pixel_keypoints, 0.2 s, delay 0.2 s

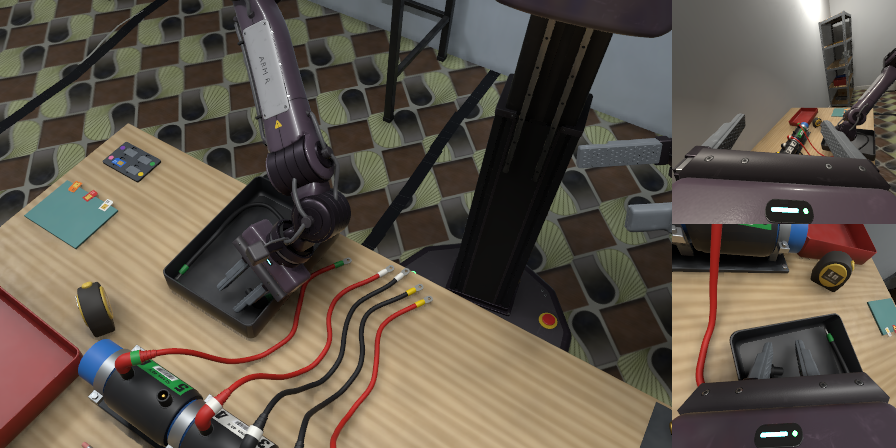R -158 108 979, -66 58 47, -62 -78 10, 32. L 241 -34 545, -100 6 4, 1 -49 87, 110. Camera 875, 0 -61 -79

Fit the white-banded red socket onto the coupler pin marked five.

R447534496409620496389579496 L889426500
